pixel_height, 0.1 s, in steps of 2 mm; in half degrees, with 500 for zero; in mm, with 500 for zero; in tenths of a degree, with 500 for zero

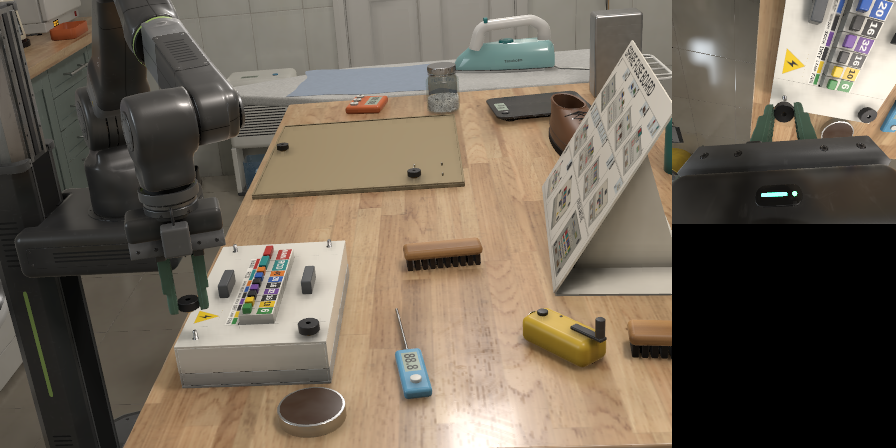R -230 485 972, 0 100 0, 98 0 20, 26. Base. Camera 1460, -4 38 92, 100 10 0

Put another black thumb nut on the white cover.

R189308481500500500474 B500500500
